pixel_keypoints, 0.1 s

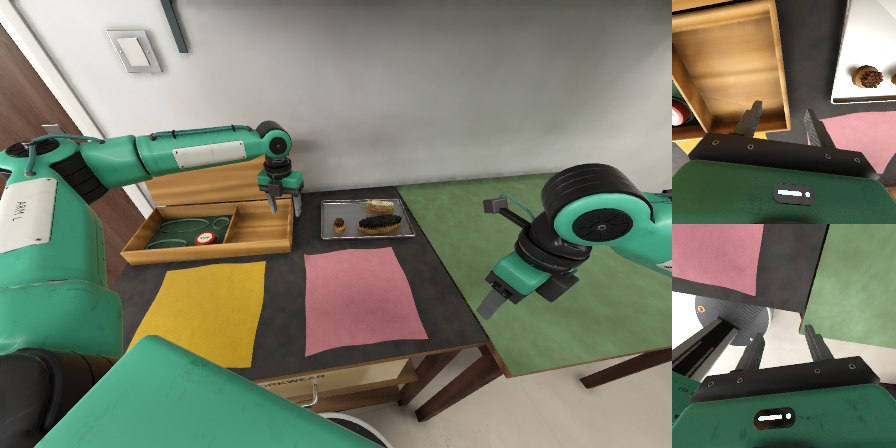R 280 134 390, 0 75 66, 88 -32 35, 60. L -148 -42 670, 0 75 66, 98 13 -15, 63. Camera 523, 0 -74 -67

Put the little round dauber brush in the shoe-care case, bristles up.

R702546500 L464421514481478513454473514
